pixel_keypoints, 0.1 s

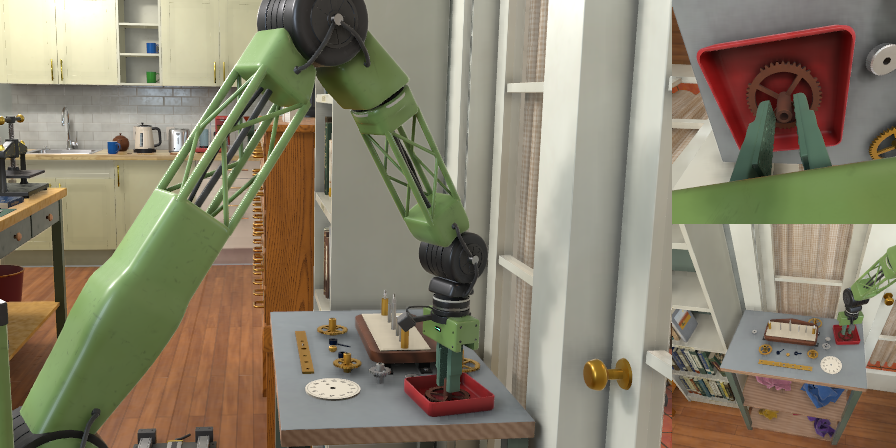R 196 290 1346, -1 99 16, -40 -16 90, 22. Base. Camera 526, 1 -99 -16

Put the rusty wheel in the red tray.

R613646500617752498603738502 B500500500
